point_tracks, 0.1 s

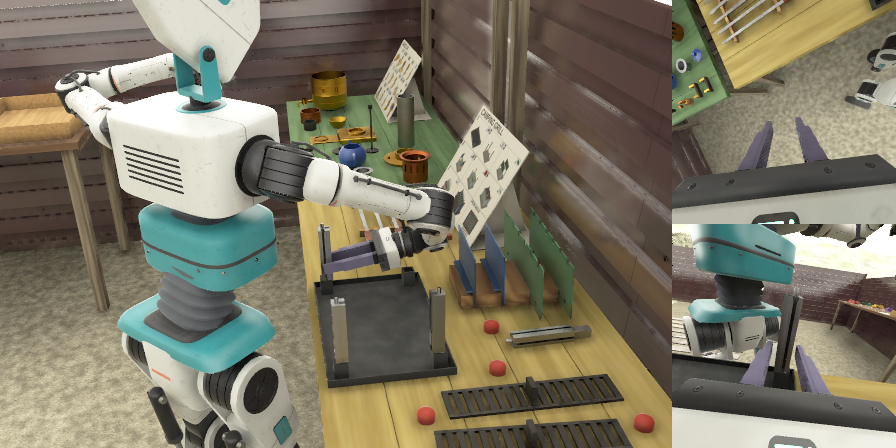R -19 94 1771, -97 25 1, -10 -42 90, 42. L -302 -208 2001, 21 79 58, -14 61 -78, 42. Base. Camera 920, -6 -90 -43
0: (375.7, 249.8, 1.770)
1: (328.0, 268.4, 1.744)
2: (325.8, 256.3, 1.799)
10: (209.1, 106.7, 1.931)
11: (219.9, 152.0, 1.977)
12: (225.8, 139.8, 2.025)
base: (0.000, 0.000, 0.000)

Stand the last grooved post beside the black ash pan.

0: (375.5, 238.2, 1.756)
1: (327.3, 256.8, 1.730)
2: (325.1, 244.9, 1.786)
10: (209.1, 106.7, 1.931)
11: (219.9, 152.0, 1.977)
12: (225.7, 139.8, 2.025)
